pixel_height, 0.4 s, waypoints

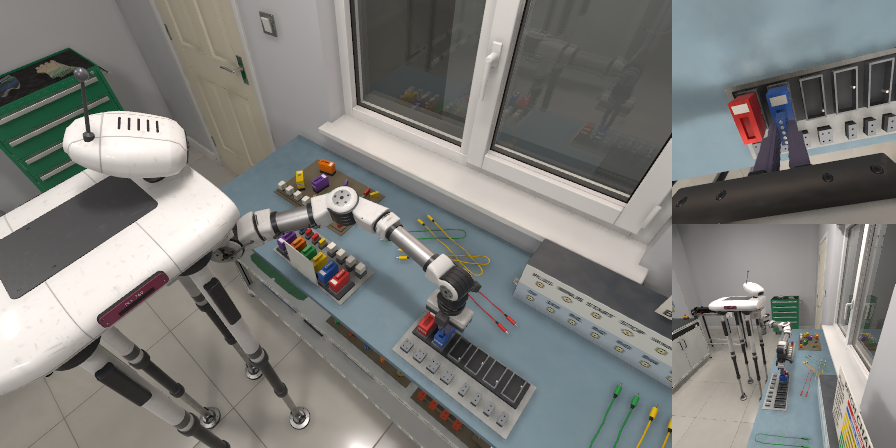R 200 1020 491, 0 100 -1, 73 0 -68, 11. Base. Camera 1127, -8 75 66, 99 10 0

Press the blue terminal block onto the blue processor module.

R443329094501501499490 B500500500
